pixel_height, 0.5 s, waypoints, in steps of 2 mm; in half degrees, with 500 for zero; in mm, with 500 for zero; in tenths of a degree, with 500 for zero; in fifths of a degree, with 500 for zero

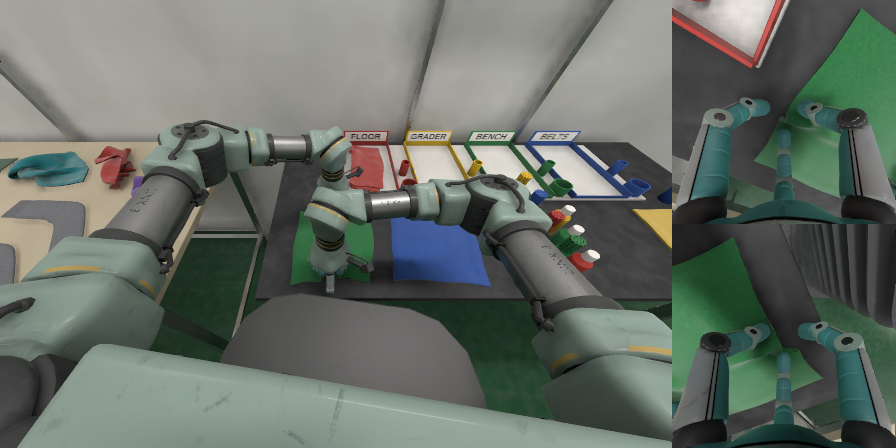R -14 543 249, -1 100 -7, -86 -5 -51, 37, tips 0 -27 147, 23 13 147, -22 12 145. L -9 543 487, 0 100 8, 87 4 -49, 37, tips 0 26 146, 23 -13 146, -23 -14 147. Base. Head 8 52. Camera 1381, 0 79 61, 100 0 0

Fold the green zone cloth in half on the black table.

R330276417499500499463t500519493i478488490m518490492 L332208417500500500463t500482494i480512492m521511491 B500500500
